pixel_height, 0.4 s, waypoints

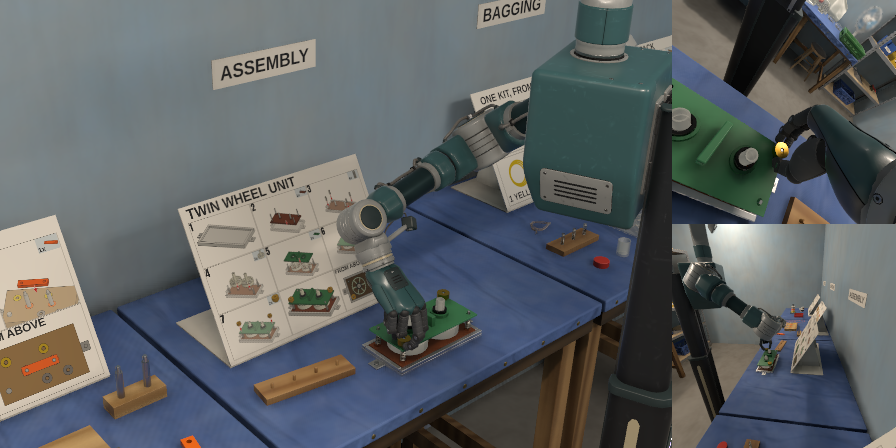R 129 916 1380, 0 100 0, 64 0 -77, 19, tips 14 30 124, 24 64 125, 7 64 125, -10 40 64, -21 40 58. Base. Camera 980, 0 45 89, 100 -1 0

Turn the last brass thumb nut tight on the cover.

R403337065500554500484t502511497i499495499m499495498r500500496l501501497 B500500500
